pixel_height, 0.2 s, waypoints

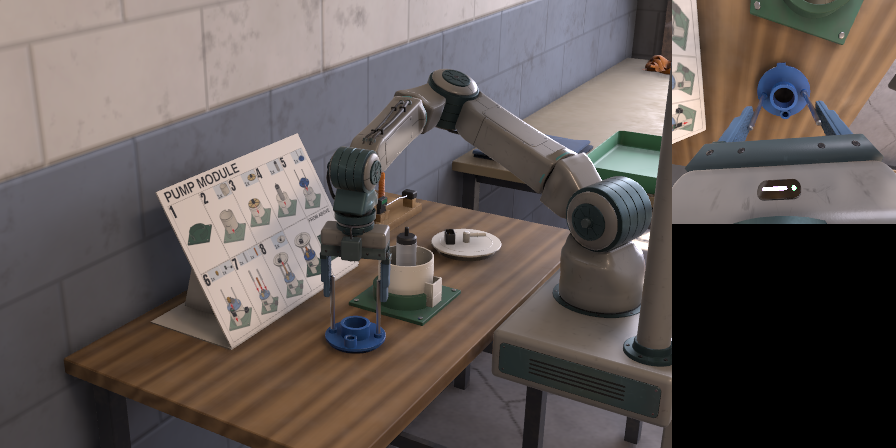R 28 711 1457, 1 100 1, 98 0 -22, 89. Base. Camera 808, 0 37 93, 100 1 0

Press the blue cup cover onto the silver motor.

R355288101500499500490 B501500500
